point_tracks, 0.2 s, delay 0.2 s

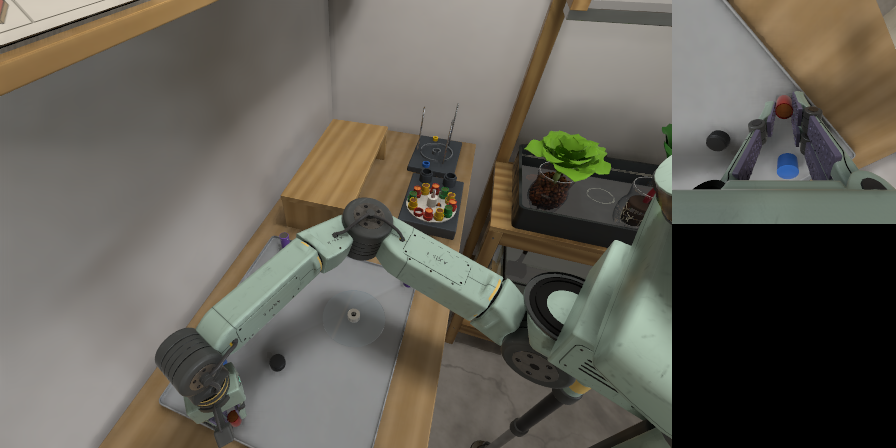R -198 364 659, 3 70 71, -89 34 -30, 20. Base. Camera 762, -3 -70 -71
0: (213.7, 391.6, 0.574)
1: (241.5, 408.7, 0.665)
2: (220.8, 419.3, 0.653)
base: (0.000, 0.000, 0.000)

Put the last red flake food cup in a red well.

0: (219.3, 360.7, 0.546)
1: (246.3, 383.6, 0.636)
2: (227.3, 392.9, 0.626)
